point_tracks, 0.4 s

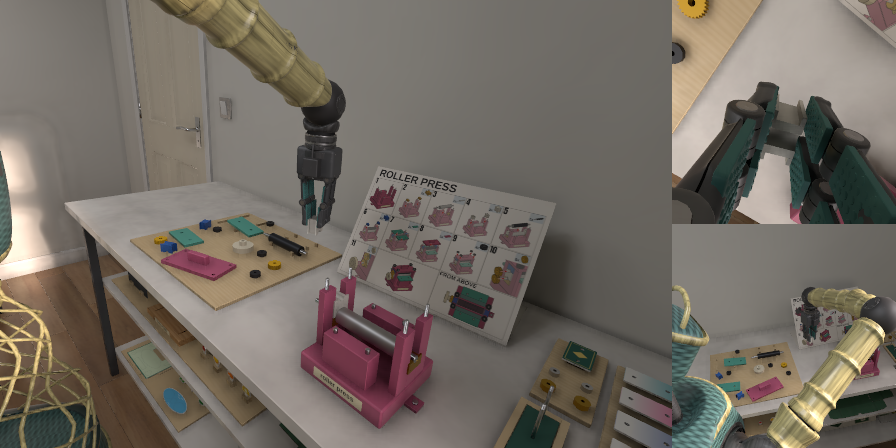R -42 -18 763, -7 93 35, 94 19 -30, 20. Base. Camera 442, 7 -93 -35
0: (318.7, 159.0, 0.721)
1: (307.0, 212.8, 0.769)
2: (324.3, 216.2, 0.757)
base: (0.000, 0.000, 0.000)

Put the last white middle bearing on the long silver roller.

0: (350.1, 158.5, 0.616)
1: (338.3, 221.3, 0.664)
2: (351.6, 224.6, 0.653)
